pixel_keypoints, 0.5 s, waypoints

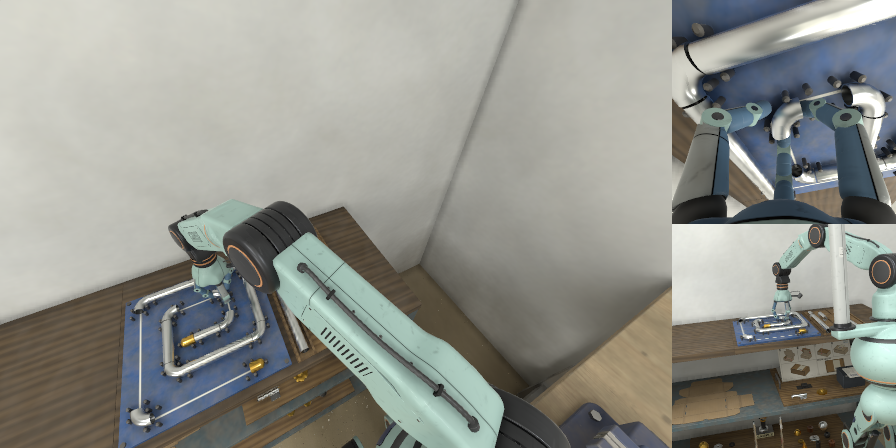R -341 206 784, -1 75 66, -30 62 -72, 33, tips 0 -25 146, 21 12 146, -21 12 146. Base. Camera 1528, 0 -70 -71

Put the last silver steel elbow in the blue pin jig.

R373563500393588507378615492t500491501i508505501m493504501
